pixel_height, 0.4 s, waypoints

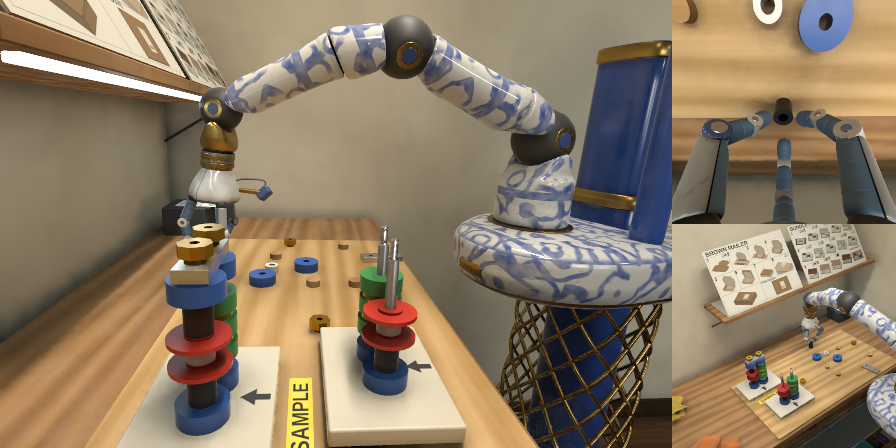R -228 234 720, -11 99 0, -44 -5 -90, 34, tips 0 -25 147, 22 12 147, -22 13 147. Base. Camera 300, 1 25 97, 100 -4 0

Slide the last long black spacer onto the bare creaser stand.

R211254048501500492499t500501500i499500500m501500500 B500500500
